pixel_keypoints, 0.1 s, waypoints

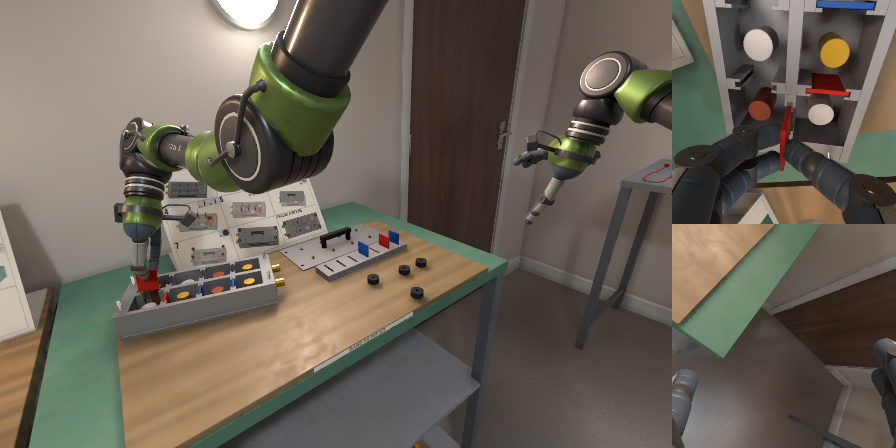R 414 -78 696, -15 44 88, 16 -87 46, 126, tips 0 -75 146, 12 74 147, -12 74 147. L -361 87 607, -22 89 41, 26 46 -85, 0, tips 0 7 145, 12 -8 146, -12 -8 146. Base. Camera 404, -6 -92 -38

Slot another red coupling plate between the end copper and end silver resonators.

R733392501i500500500m500500500 L311487506t500481490i500514493m500517492 B500500500
